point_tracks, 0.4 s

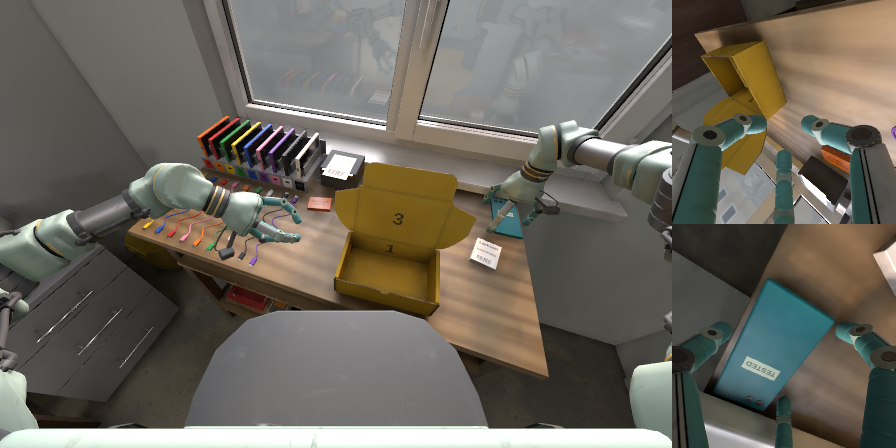R 482 -22 709, 0 65 76, -96 -22 19, 117, tips 0 -67 147, 58 33 147, -58 33 147. L -102 17 557, 78 36 50, -62 54 57, 42, tips 0 29 146, 25 -15 147, -25 -14 147. Base. Head 0 49. Camera 536, 0 -65 -76
0: (524.7, 183.5, 0.618)
1: (526.4, 220.8, 0.695)
2: (475.3, 210.5, 0.722)
3: (0.000, -0.067, 0.147)
4: (0.058, 0.033, 0.147)
5: (-0.058, 0.033, 0.147)
10: (239.0, 210.1, 0.497)
11: (283.7, 237.4, 0.575)
12: (297.6, 223.1, 0.540)
13: (0.000, 0.029, 0.146)
14: (0.025, -0.015, 0.147)
15: (-0.025, -0.014, 0.147)
base: (0.000, 0.000, 0.000)
head: (0.000, 0.854)

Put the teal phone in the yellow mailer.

0: (524.7, 184.2, 0.618)
1: (519.4, 219.9, 0.700)
2: (482.0, 212.4, 0.719)
3: (0.000, -0.050, 0.147)
4: (0.038, 0.022, 0.147)
5: (-0.038, 0.022, 0.147)
10: (239.0, 210.2, 0.497)
11: (283.7, 237.4, 0.575)
12: (297.5, 223.2, 0.540)
